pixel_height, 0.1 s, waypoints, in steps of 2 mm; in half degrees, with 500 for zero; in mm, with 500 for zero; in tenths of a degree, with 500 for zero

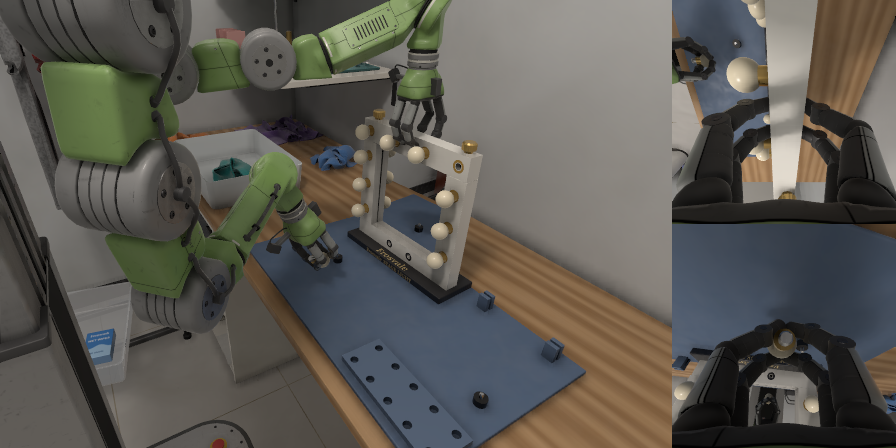R -23 539 783, 35 90 24, -69 8 72, 0, tips 22 -5 143, 18 9 143, -18 4 142, -18 -9 144. L 178 286 867, 4 100 2, 83 -4 56, 26, tips 19 23 144, 18 -19 144, -18 -19 144, -18 23 145. Base. Camera 1391, 1 50 87, 100 -2 0

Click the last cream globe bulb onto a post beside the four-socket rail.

R327263424523508479500t495520487i501466476m501473481r501536474 L414146545499500502485t500461477i500549464m500549466r500447463 B500500500
